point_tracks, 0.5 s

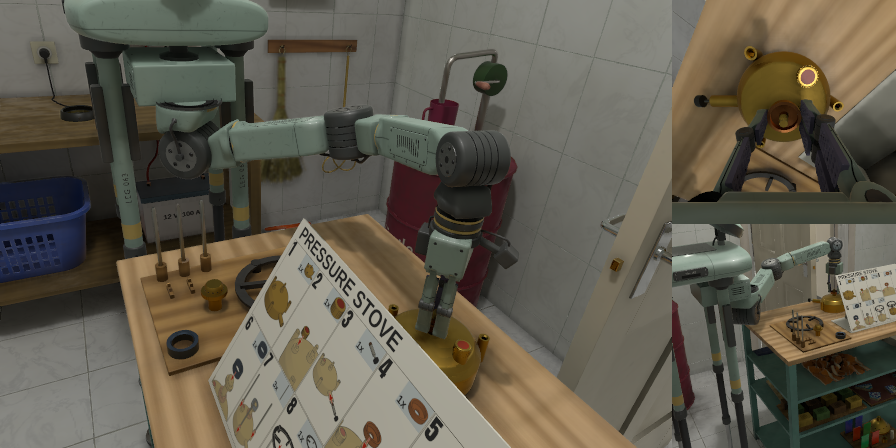R 151 133 703, -7 87 49, -41 42 -81, 41. Base. Camera 563, 7 -87 -49
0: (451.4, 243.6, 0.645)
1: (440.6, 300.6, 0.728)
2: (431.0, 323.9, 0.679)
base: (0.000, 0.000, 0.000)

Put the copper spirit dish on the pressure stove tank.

0: (450.9, 245.8, 0.647)
1: (441.4, 299.4, 0.737)
2: (429.0, 329.4, 0.674)
